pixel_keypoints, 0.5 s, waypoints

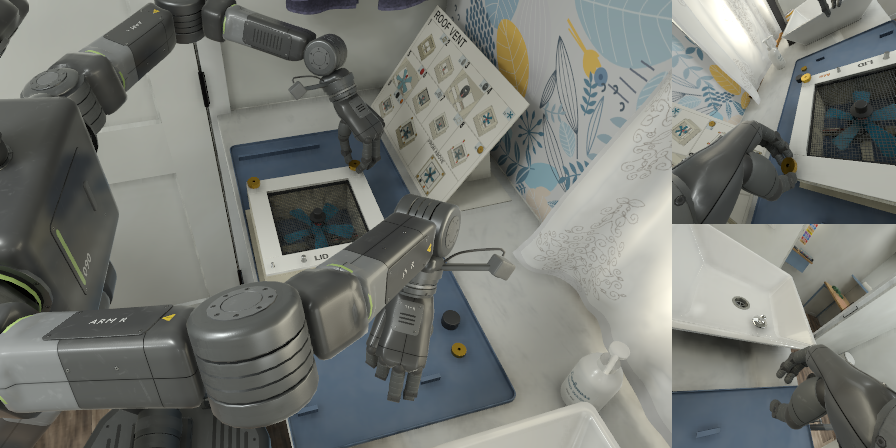R 96 210 731, -2 68 73, -27 70 -66, 32, tips 15 23 124, 24 70 126, 6 70 125, -10 40 66, -21 39 59. L 42 -127 1080, -5 71 71, -77 -48 42, 16, tips 15 -29 124, 23 -62 125, 6 -59 125, -10 -43 56, -22 -42 51. Base. Camera 822, 2 -68 -74

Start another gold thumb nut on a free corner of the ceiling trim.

R579655500572696502564751498t500500500m500500500l500500500 L525338495519405498518414499t500491498i499506499m500504498r500500500l501500500 B500500500
